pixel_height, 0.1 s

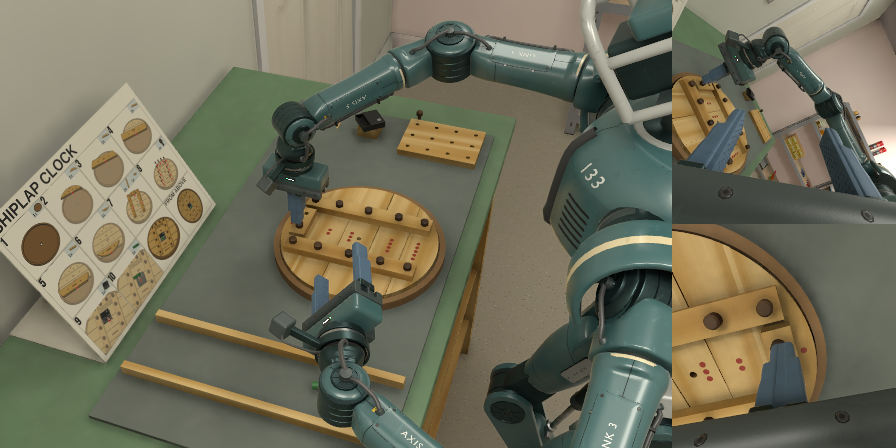R -85 980 1082, -2 100 0, -94 -2 34, 0. L -4 785 756, -1 0 100, 64 -76 1, 73. Base. Camera 1054, -1 68 73, 100 1 0

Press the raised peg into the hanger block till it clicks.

R298222055500500498500 L338268268500500500500 B500500500
